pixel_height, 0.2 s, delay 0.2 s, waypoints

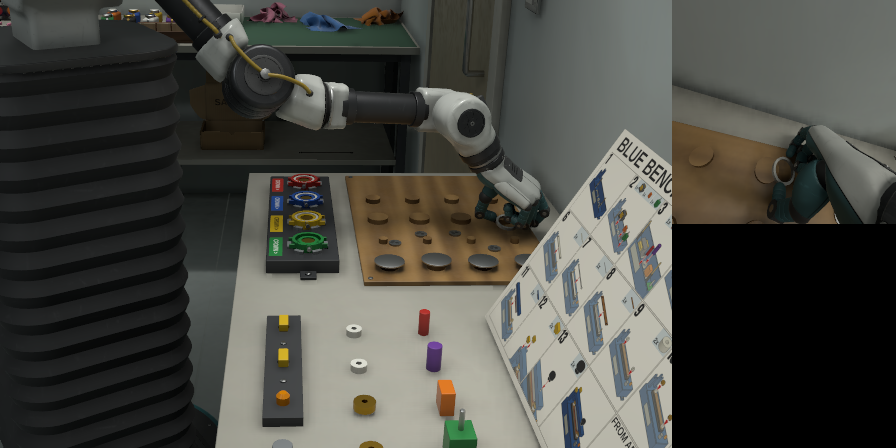R 295 550 1293, -4 96 26, 98 10 -19, 24, tips 17 20 107, 17 74 108, 6 44 74, -10 40 66, -22 39 59. Base. Camera 551, 1 39 92, 100 -2 0

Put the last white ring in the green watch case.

R506224003499501500495t500506500i500495500m500500499r500500499l500500500 B500500501
